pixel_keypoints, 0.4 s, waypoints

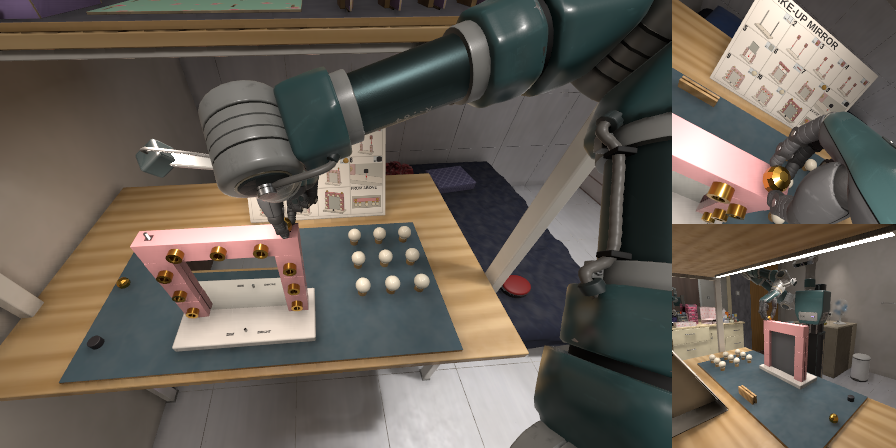R -82 0 434, 0 71 70, 2 -70 71, 16, tips 13 32 124, 25 65 125, 6 62 125, -10 40 61, -21 39 55. Base. Head -17 45. Camera 593, 0 -71 -71

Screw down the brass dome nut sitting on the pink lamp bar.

R434398502441502520453493483t505524490i497485495m499488495r500500496l500501497 B500500500
